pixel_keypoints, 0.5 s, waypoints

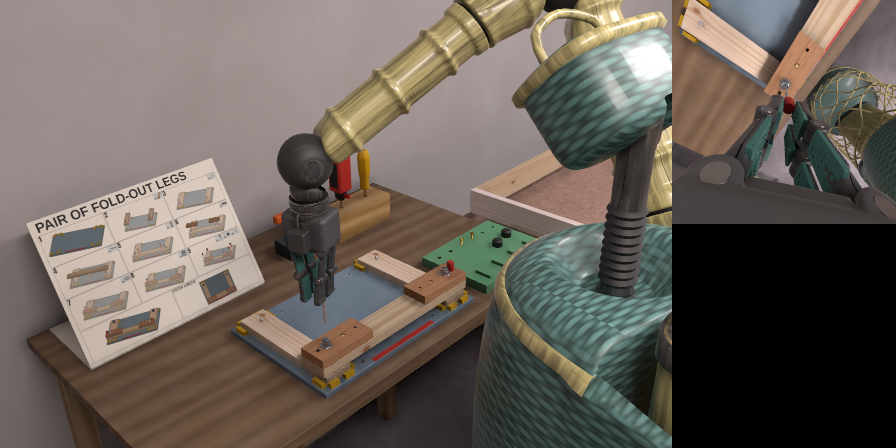R -32 108 1226, 7 88 47, 87 18 -46, 14. Camera 862, -5 -89 -46

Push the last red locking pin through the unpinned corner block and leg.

R467541511466629509479635511
